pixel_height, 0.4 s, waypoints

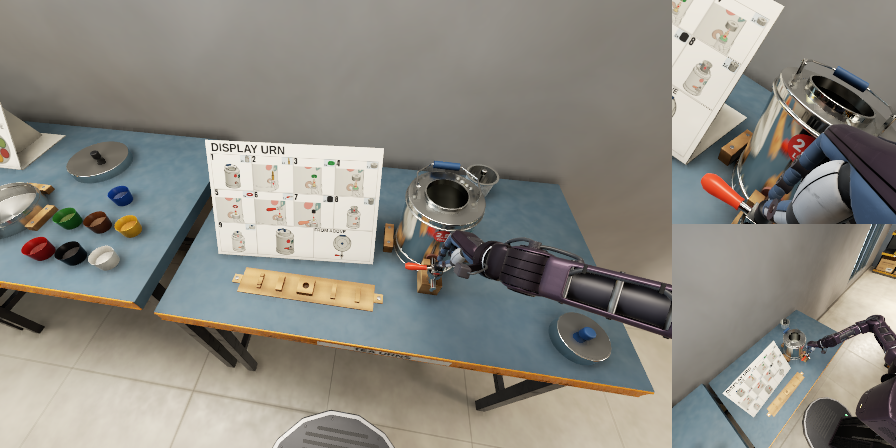R 227 535 333, -27 96 11, 3 -10 99, 0, tips 13 31 105, 14 43 105, 5 36 62, -8 34 55, -18 32 50. Base. Camera 677, 0 78 63, 100 0 0

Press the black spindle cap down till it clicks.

R441258144501473470501t500507499i500496499m501500499r500500500l500500499 B499500500
